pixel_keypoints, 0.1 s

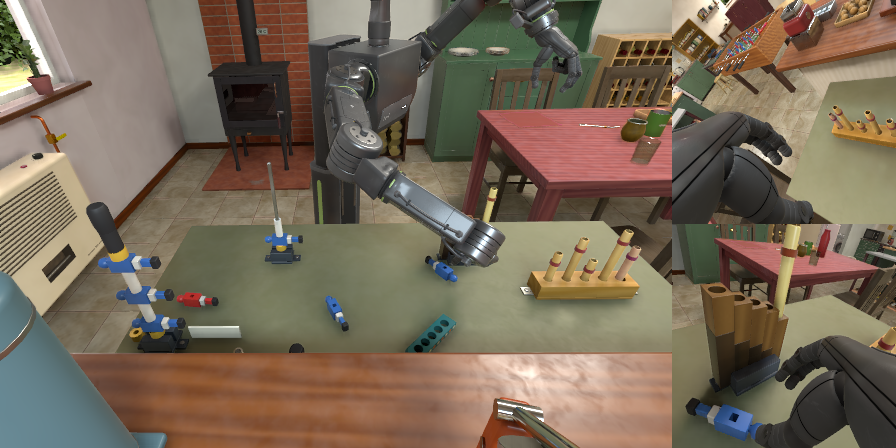R 302 80 833, -21 48 85, 87 -30 39, 43, tips 12 11 105, 20 67 105, 6 67 105, -8 34 55, -18 33 50. L 485 -315 798, 2 82 58, -81 -32 49, 45, tips 13 -11 104, 20 -68 105, 5 -68 105, -8 -34 56, -18 -33 50. Base. Camera 643, -3 -82 -58

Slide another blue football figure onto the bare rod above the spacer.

R654521520614564512633547519t500500500i500500500m500500500r500500500l500500500 L730202500694289502729295498t500500500i500500500m500500500r500500500l500500500 B500500500
